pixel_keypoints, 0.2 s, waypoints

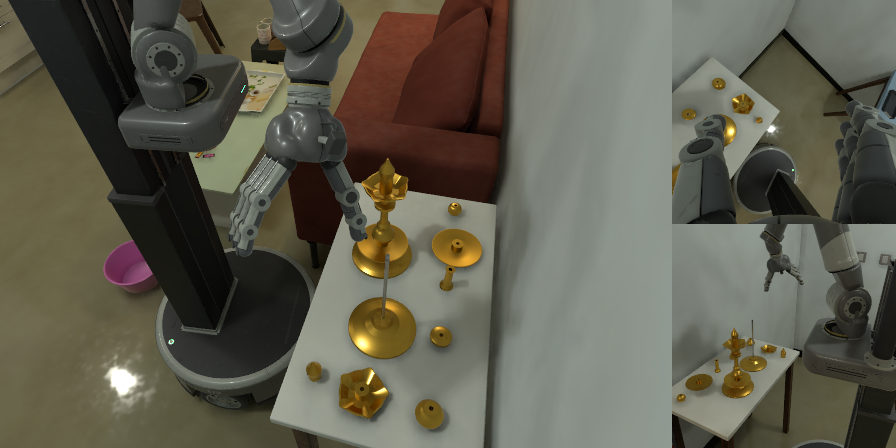R -49 10 648, -7 96 26, -92 4 -40, 152, tips 0 -92 176, 30 90 178, 0 90 178, -30 90 178. Base. Camera 1672, -4 -67 -74

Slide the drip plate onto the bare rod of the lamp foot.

R468386500517506500406514500i500500500m500500500r500500500 B518501542
